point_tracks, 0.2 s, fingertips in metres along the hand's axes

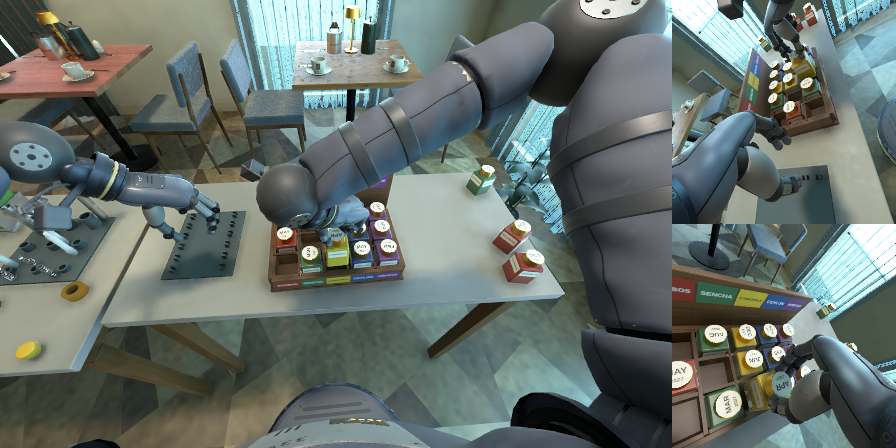R 0 19 500, 0 63 78, 63 -60 49, 29, tips 15 24 124, 24 68 126, 6 68 125, -10 42 56, -22 42 51. L -269 13 477, 0 64 77, -90 34 -28, 42, tips 15 -18 125, 24 -75 125, 7 -76 126, -10 -40 66, -21 -39 60. Base. Head -5 51. Camera 552, 0 -63 -78
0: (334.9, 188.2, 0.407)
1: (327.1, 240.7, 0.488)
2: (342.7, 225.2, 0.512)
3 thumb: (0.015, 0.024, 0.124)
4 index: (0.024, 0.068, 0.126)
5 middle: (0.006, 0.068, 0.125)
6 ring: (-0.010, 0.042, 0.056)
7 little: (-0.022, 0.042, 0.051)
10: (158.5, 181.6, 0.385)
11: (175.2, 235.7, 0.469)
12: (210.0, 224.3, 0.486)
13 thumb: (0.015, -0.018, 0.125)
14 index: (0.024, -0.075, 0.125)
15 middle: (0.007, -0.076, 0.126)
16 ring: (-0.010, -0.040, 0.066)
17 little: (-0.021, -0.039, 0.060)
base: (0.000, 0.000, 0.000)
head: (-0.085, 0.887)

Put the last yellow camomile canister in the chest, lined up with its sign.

0: (335.6, 191.2, 0.412)
1: (329.8, 240.2, 0.497)
2: (340.7, 229.3, 0.514)
3 thumb: (0.016, 0.035, 0.122)
4 index: (0.023, 0.061, 0.124)
5 middle: (0.006, 0.062, 0.123)
6 ring: (-0.010, 0.043, 0.056)
7 little: (-0.021, 0.042, 0.051)
10: (158.4, 181.7, 0.384)
11: (175.1, 235.8, 0.468)
12: (209.9, 224.4, 0.485)
14 index: (0.024, -0.074, 0.125)
head: (-0.084, 0.885)
